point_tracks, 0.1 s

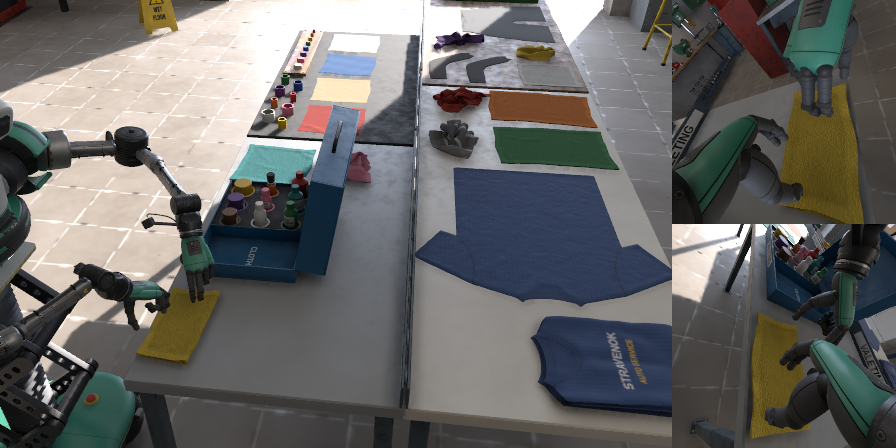R -469 232 1611, 7 84 53, 59 -46 66, 64, tips 15 7 124, 24 86 125, 7 87 125, -10 40 66, -21 39 59. L -377 168 1696, -7 82 57, -38 -55 74, 65, tips 15 -7 124, 24 -87 126, 6 -87 125, -10 -40 66, -21 -39 59. Base. Camera 2002, 0 -81 -58
0: (136.7, 277.3, 1.547)
1: (134.3, 325.1, 1.583)
2: (160.7, 306.3, 1.639)
3: (0.015, 0.007, 0.124)
4: (0.024, 0.086, 0.125)
5: (0.007, 0.087, 0.125)
6: (-0.010, 0.040, 0.066)
7: (-0.021, 0.039, 0.059)
10: (189.3, 250.6, 1.627)
11: (188.7, 276.7, 1.727)
12: (195.6, 296.8, 1.664)
13: (0.015, -0.007, 0.124)
14: (0.024, -0.087, 0.126)
15: (0.006, -0.087, 0.125)
16: (-0.010, -0.040, 0.066)
17: (-0.021, -0.039, 0.059)
base: (0.000, 0.000, 0.000)

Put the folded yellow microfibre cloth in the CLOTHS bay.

0: (141.1, 276.0, 1.560)
1: (142.1, 324.0, 1.596)
2: (164.6, 303.2, 1.656)
4: (0.024, 0.087, 0.125)
7: (-0.021, 0.040, 0.059)
10: (192.9, 256.5, 1.617)
11: (193.9, 282.2, 1.718)
12: (196.3, 303.4, 1.652)
